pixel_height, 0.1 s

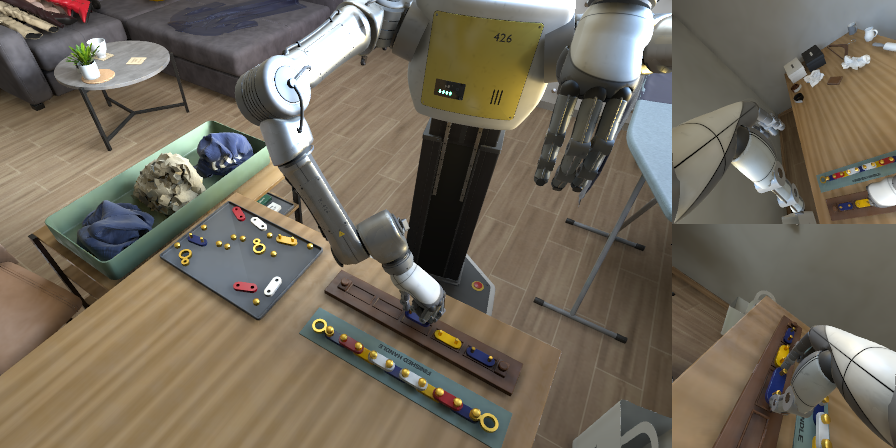R 182 799 519, 0 100 0, 81 0 -59, 27, tips 13 19 134, 17 77 135, 7 48 72, -11 45 64. L 254 281 411, 0 100 0, 37 0 93, 104, tips 9 10 133, 25 -112 135, 6 -113 135, -11 -113 131. Base. Camera 863, -1 71 71, 100 1 0

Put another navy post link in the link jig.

R419315050500499500485t499506499i500495499m500500500r500499501 L552144582 B500500500
